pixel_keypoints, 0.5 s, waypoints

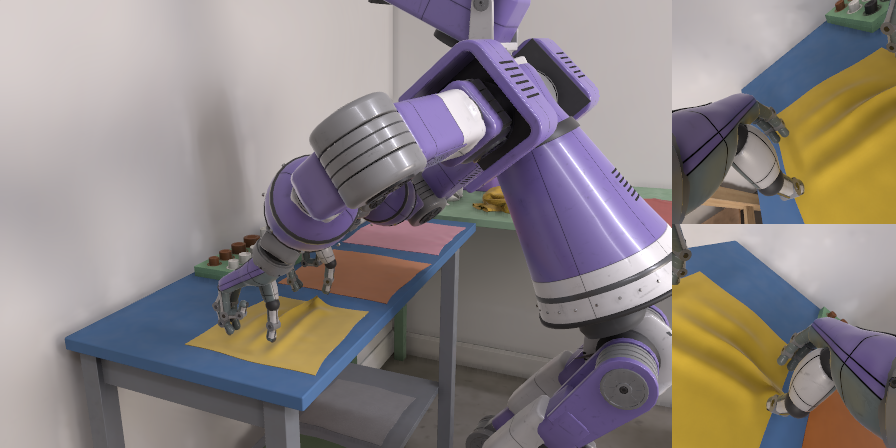R -46 115 1194, 2 96 28, -92 -9 39, 44, tips 15 17 124, 24 76 125, 6 77 125, -10 40 66. L -137 169 1022, 2 96 27, 88 12 -47, 60, tips 15 -9 125, 23 -84 125, 6 -84 126, -10 -40 66. Base. Camera 484, -2 -96 -27

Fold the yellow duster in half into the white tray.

R473495499495590496455581502t500488500i499513500m500510500r500499504 L411546499436658497395642500t500501499i500500500m500500500r500500500 B499500500
